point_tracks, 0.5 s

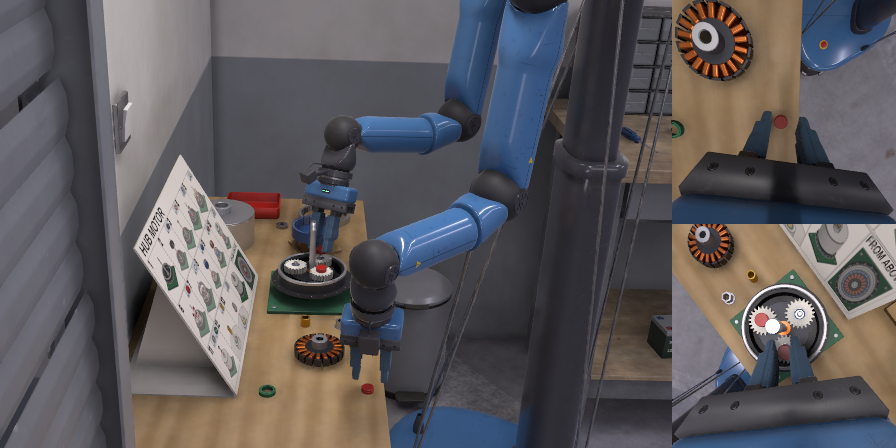R -31 41 1727, -20 98 7, -89 -21 39, 20. L 57 241 1430, 0 81 58, 99 10 -13, 36. Base. Camera 838, 3 -91 -41
0: (331.6, 184.6, 1.718)
1: (328.5, 246.0, 1.719)
2: (310.7, 241.6, 1.735)
10: (371.4, 314.8, 1.360)
11: (386.5, 371.4, 1.426)
12: (353.0, 367.4, 1.434)
base: (0.000, 0.000, 0.000)

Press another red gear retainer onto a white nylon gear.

0: (330.4, 189.2, 1.722)
1: (323.0, 249.4, 1.727)
2: (314.0, 247.1, 1.735)
10: (368.8, 325.3, 1.368)
11: (383.9, 381.2, 1.434)
12: (350.6, 377.2, 1.442)
